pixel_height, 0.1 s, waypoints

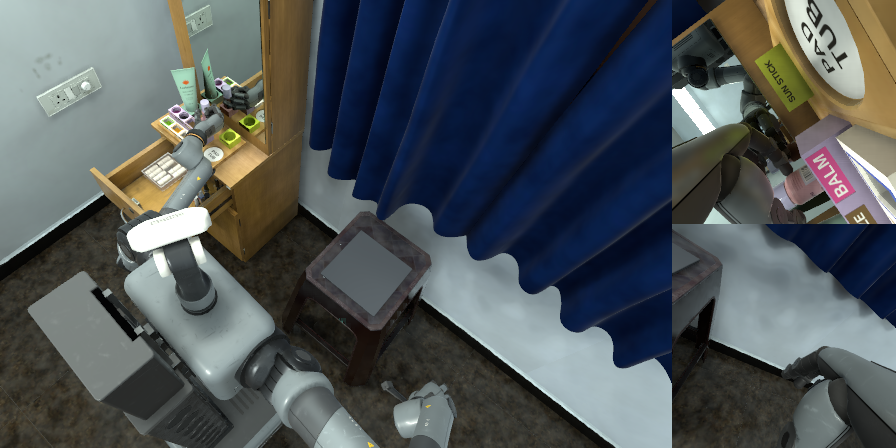R 365 1234 185, -1 100 0, 85 0 53, 96, tips 17 -13 122, 29 106 123, 6 107 125, -18 107 121. L -316 1126 1079, -38 8 92, -92 3 -38, 23, tips 17 -19 123, 26 -73 125, 6 -44 74, -13 -40 66. Base. Camera 1365, 10 86 50, 99 -11 0

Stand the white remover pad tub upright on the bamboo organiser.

R418399131500500500500 L206109243500500499505t500506500i501494500m500499499r500500500 B500500500
